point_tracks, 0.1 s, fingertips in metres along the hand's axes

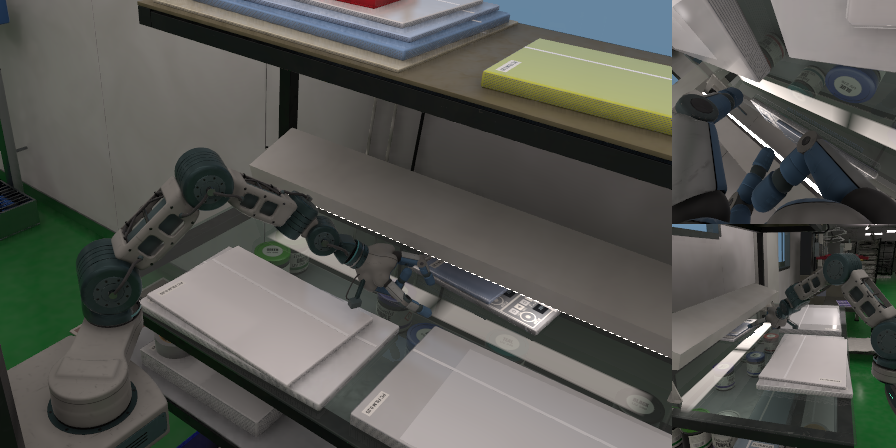R 184 146 1543, 82 47 33, -5 -51 86, 160, tips 0 -77 157, -24 0 98, 0 106 151, -31 0 158. Camera 1806, 6 -86 -51
0: (374.6, 264.6, 1.504)
1: (424.6, 313.9, 1.466)
2: (411.9, 265.9, 1.621)
3 thumb: (0.000, -0.077, 0.157)
4 index: (-0.024, 0.000, 0.098)
5 middle: (0.000, 0.106, 0.151)
6 ring: (-0.031, 0.000, 0.158)

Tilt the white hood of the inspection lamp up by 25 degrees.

0: (381.2, 257.9, 1.521)
1: (430.8, 306.5, 1.483)
2: (417.6, 259.7, 1.638)
5 middle: (0.000, 0.106, 0.150)
6 ring: (-0.032, 0.000, 0.158)
